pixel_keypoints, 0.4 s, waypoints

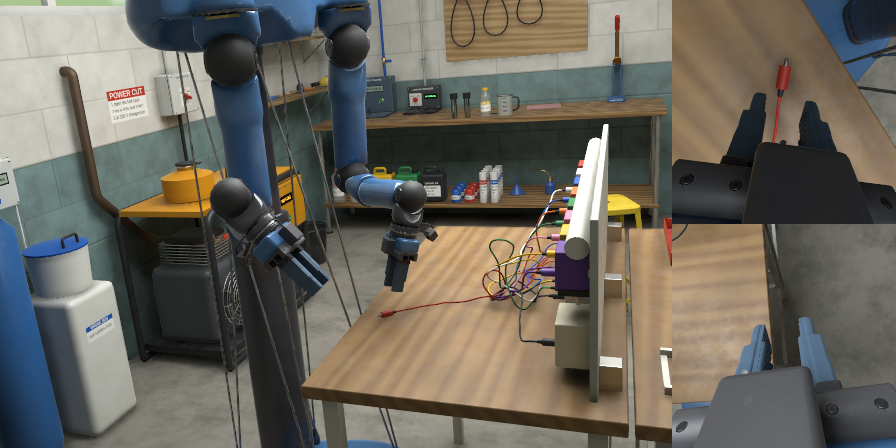R -35 108 1233, 71 70 -4, -32 28 -90, 28. L 143 149 1666, -17 97 18, -34 -23 91, 34. Base. Camera 681, -10 -96 -27

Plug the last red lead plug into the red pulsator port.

R434518500 L560558506548622506557633506 B500500500
